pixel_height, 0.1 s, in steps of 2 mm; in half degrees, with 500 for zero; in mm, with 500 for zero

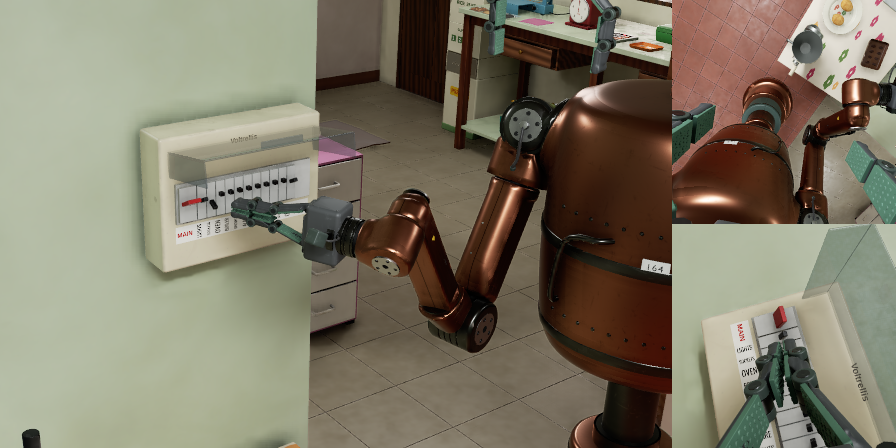R -133 629 1546, -91 -5 40, 5 -100 -2, 3. L 291 319 1338, 0 100 0, -80 0 60, 138. Camera 2005, 1 39 92, 100 -3 0

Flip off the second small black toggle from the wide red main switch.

R269220685500500500540 L544061843
